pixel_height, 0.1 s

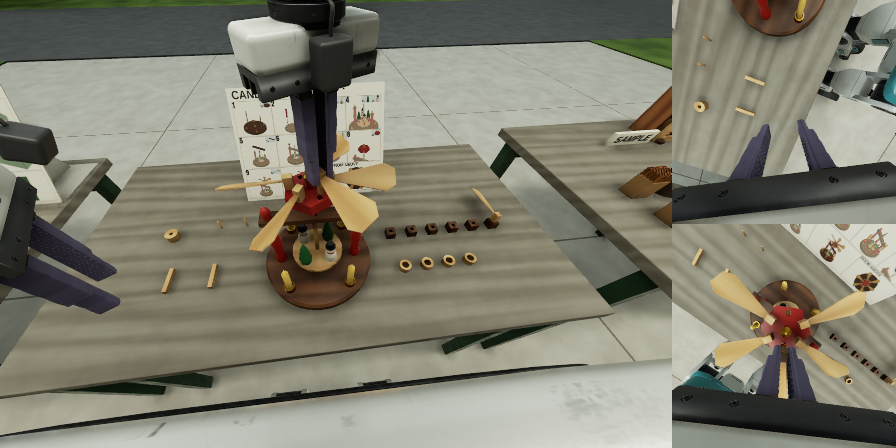R -24 205 257, 0 100 0, 81 0 58, 11. L -321 294 124, 0 100 0, 58 0 -81, 45. Base. Head -6 52. Camera 500, 0 78 62, 100 0 0

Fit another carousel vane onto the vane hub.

R318173293500500500489 L101285207500500500500 B500500500
